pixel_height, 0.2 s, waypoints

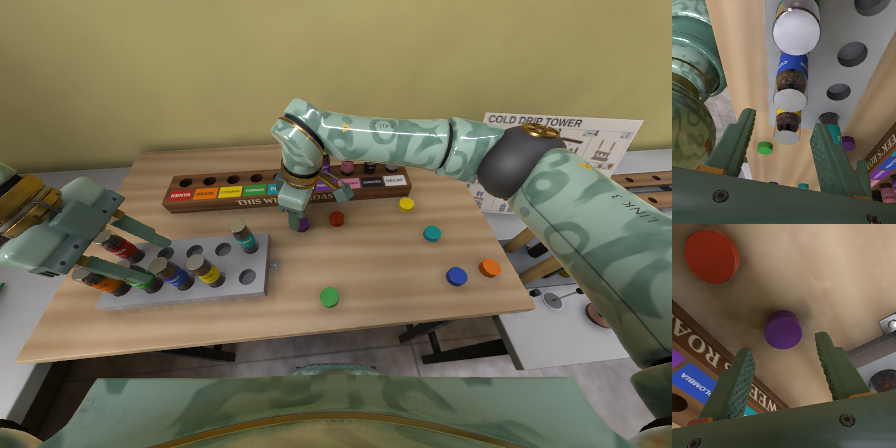R -81 402 298, -17 98 4, -25 0 -97, 54. L -283 313 147, 42 91 -2, 7 -1 100, 49. Base. Head 0 56. Camera 452, 0 83 56, 100 0 0

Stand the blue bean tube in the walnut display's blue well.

R299218032 L150257139 B500500500 E495499
